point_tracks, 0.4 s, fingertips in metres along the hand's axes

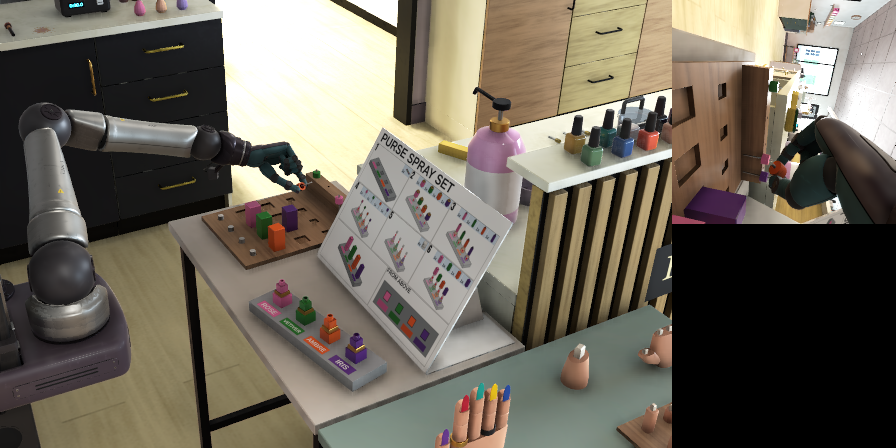R -84 -91 1975, 72 68 -11, 59 -52 61, 5, tips 16 33 124, 17 60 126, 7 45 63, -10 42 56, -22 41 51. Base. Camera 1033, 1 -86 -51
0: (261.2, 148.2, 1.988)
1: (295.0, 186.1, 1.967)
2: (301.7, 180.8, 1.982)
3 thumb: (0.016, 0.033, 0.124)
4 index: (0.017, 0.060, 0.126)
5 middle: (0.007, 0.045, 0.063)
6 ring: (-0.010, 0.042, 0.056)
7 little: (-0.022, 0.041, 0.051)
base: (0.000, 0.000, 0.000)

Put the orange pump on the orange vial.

0: (264.8, 164.8, 1.840)
1: (300.8, 206.9, 1.866)
2: (306.5, 200.3, 1.873)
3 thumb: (0.017, 0.050, 0.118)
4 index: (0.019, 0.044, 0.120)
6 ring: (-0.011, 0.042, 0.056)
7 little: (-0.021, 0.041, 0.052)
